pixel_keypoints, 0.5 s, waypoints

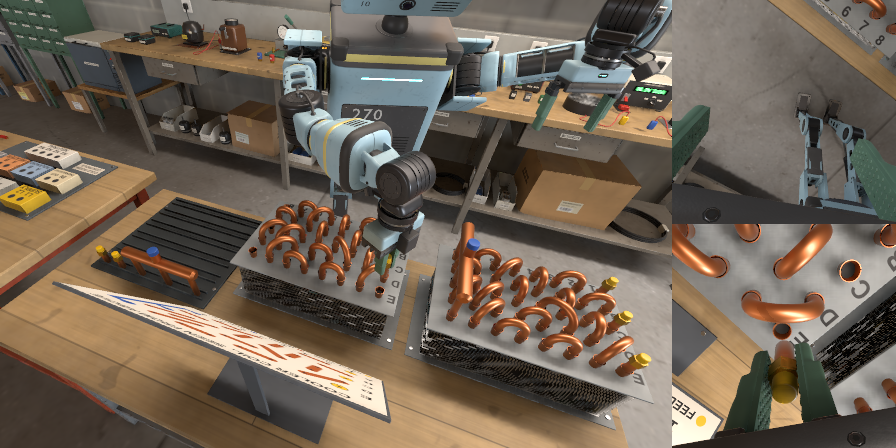R 99 82 619, -5 74 67, 76 -41 50, 19. L 496 -216 665, -4 74 68, -100 -1 -6, 110. Base. Camera 705, 5 -74 -67

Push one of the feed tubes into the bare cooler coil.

R556513537543579539549571524 L760261500 B500500500
